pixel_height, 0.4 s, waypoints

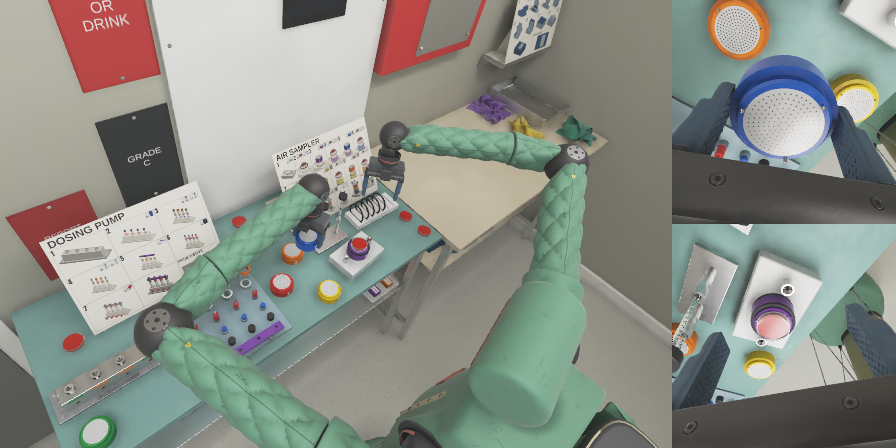R 258 928 960, -2 98 -20, 99 0 -11, 94. L 34 987 801, 0 100 0, 88 0 -47, 75. Base. Camera 1152, 9 75 66, 99 -12 0

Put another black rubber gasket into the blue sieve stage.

R389176203479551507500 L340235161500500500493 B500500500
